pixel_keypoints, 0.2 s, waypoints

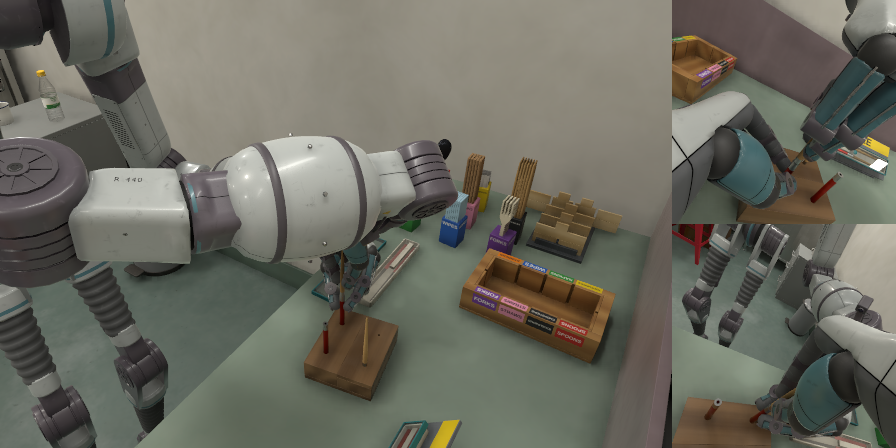R 10 87 831, 0 82 58, -72 -40 57, 0, tips 21 46 152, 25 68 155, 9 54 89. L 12 135 875, -19 90 -39, -98 -13 18, 0, tips 22 -47 153, 25 -70 154, 9 -56 79. Camera 706, 0 -81 -58

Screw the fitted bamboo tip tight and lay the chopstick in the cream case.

R506489497506582495506571501t501511497i502490496m500500494 L518520501500612499512614499t502488496i501510496m500501500
